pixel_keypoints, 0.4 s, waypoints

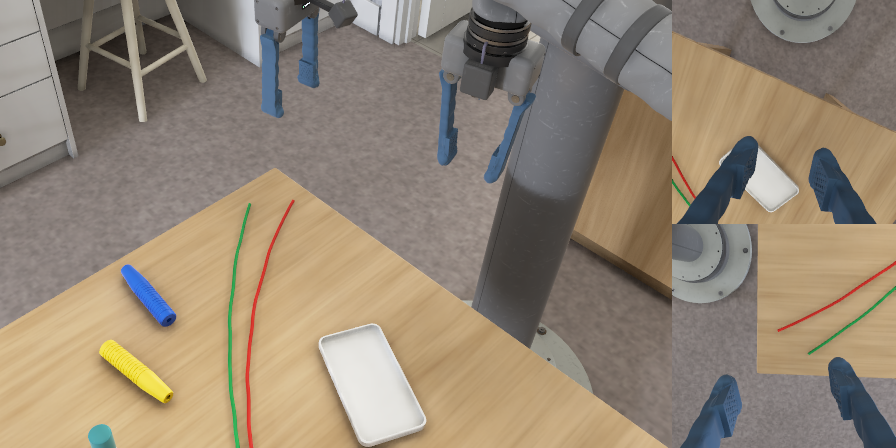R -64 -189 1083, -4 71 70, -54 57 -61, 73. L 162 -79 918, -4 71 70, 86 37 -34, 44. Camera 853, 4 -71 -70

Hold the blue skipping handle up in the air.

R454185499474300474435297526 L628297516626424524599417504
